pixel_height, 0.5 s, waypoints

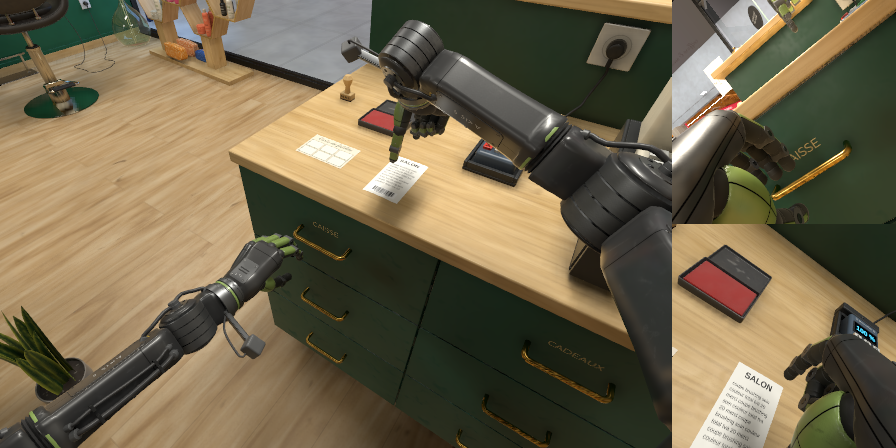R 130 373 585, -7 100 5, 58 0 81, 50, tips 15 2 125, 15 91 125, 6 44 74, -10 40 66, -21 39 60. L -87 562 449, 41 71 58, -40 71 -58, 30, tips 15 -24 125, 21 -69 126, 4 -69 125, -12 -70 122, -28 -72 109. Camera 717, 0 71 71, 100 0 0

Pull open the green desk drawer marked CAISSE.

R400164289500499500501t500500499i500500500m500500500r500500500l500499500 L319249120500500500499t500500500i500500500m500501500r500499500l500500500
